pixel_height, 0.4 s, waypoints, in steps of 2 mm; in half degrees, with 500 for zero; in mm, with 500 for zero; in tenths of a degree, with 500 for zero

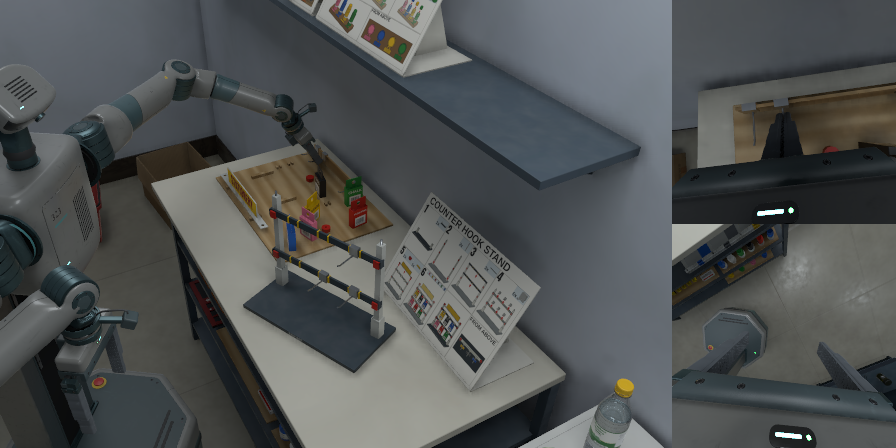R -431 985 790, 0 100 0, -12 0 -99, 128. L -68 1205 1988, 42 88 22, 48 -1 -88, 2. Base. Camera 1999, 0 60 80, 100 0 0

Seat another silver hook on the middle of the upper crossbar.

R103395507 L317154407500500500498 B500500500
